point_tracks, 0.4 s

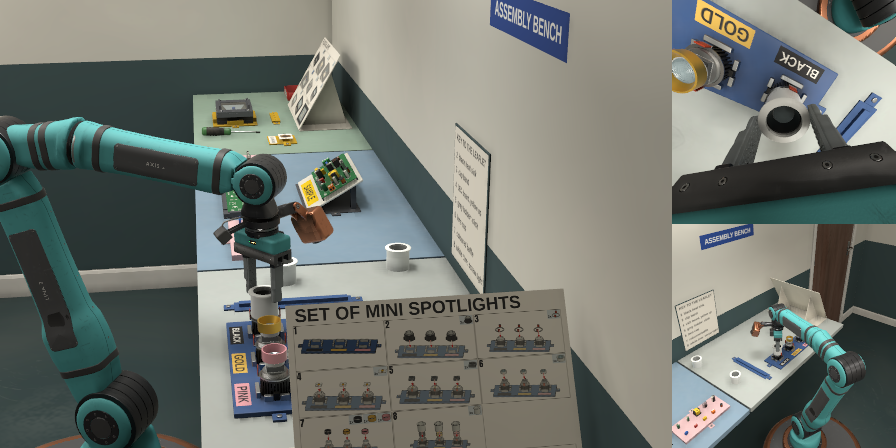R -139 129 1952, 1 94 33, -74 -21 64, 59. Base. Camera 858, -1 -95 -33
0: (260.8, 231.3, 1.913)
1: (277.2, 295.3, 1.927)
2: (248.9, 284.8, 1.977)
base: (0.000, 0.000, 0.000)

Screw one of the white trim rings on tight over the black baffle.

0: (260.8, 231.8, 1.912)
1: (259.2, 297.7, 1.919)
2: (266.5, 283.4, 1.985)
